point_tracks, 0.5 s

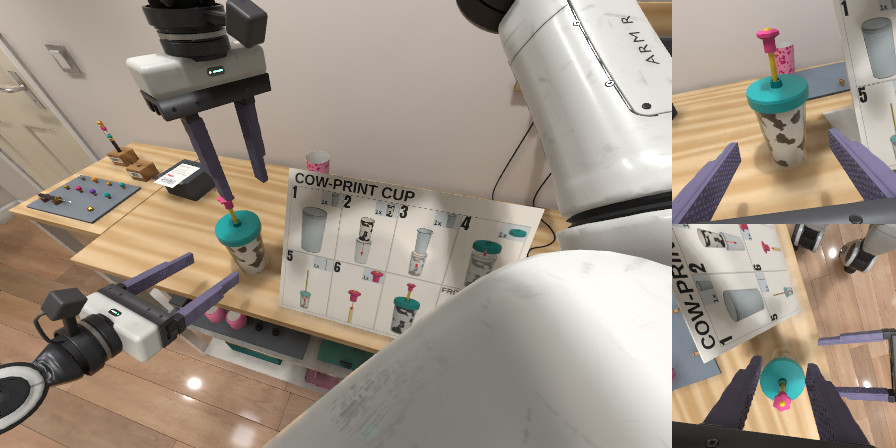R -143 -65 369, -1 69 72, -68 53 -51, 52. L -247 89 465, 37 -35 86, 92 28 -28, 104. Base. Head -35 46. Camera 1350, 0 -70 -72
0: (214.2, 97.0, 0.282)
1: (261.5, 170.8, 0.387)
2: (220.8, 191.2, 0.350)
10: (142.2, 309.4, 0.362)
11: (233.3, 279.8, 0.448)
12: (184.1, 258.4, 0.482)
base: (0.000, 0.000, 0.000)
head: (-0.611, 0.798)

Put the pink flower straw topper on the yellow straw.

0: (217.4, 97.8, 0.278)
1: (264.8, 172.5, 0.383)
2: (223.9, 193.4, 0.346)
10: (136.7, 311.3, 0.356)
11: (230.0, 281.2, 0.442)
12: (180.8, 259.3, 0.477)
base: (0.000, 0.000, 0.001)
